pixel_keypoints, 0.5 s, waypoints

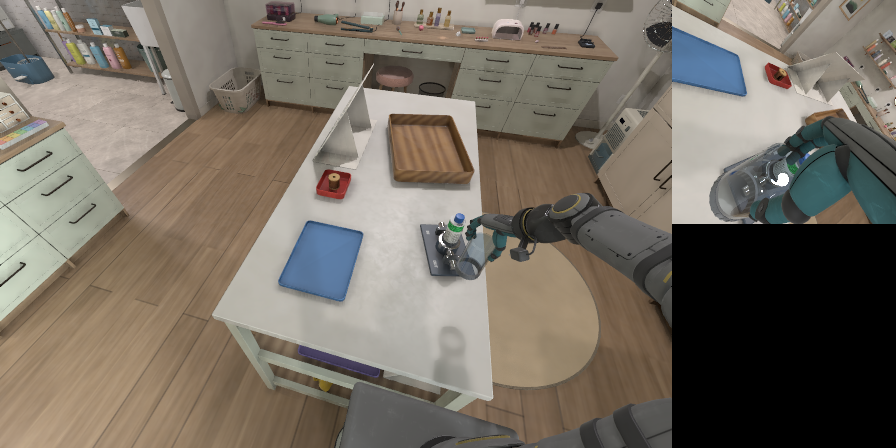R 324 49 658, 0 67 74, -41 -68 61, 52, tips 13 7 105, 18 71 105, 3 71 105. Base. Head 16 48. Camera 1555, 0 -67 -74

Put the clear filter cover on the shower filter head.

R662395562651470564633449545t501522497i500486499m500492499 B500500500
